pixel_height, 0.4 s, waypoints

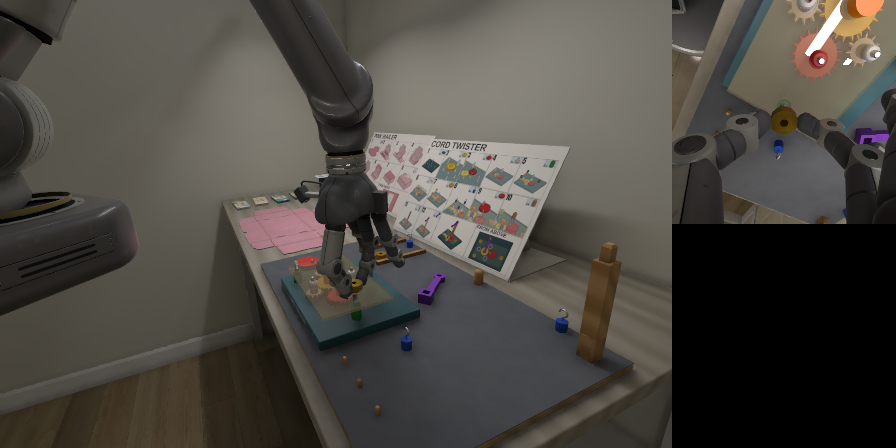R 9 266 507, 0 100 0, 60 0 80, 24, tips 0 -25 175, 30 99 175, 0 22 178, -30 102 174. Base. Camera 374, -2 32 95, 100 8 0

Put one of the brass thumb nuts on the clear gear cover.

R353284095500500500485t500505499i500500500m500492498r500506496 B500500500
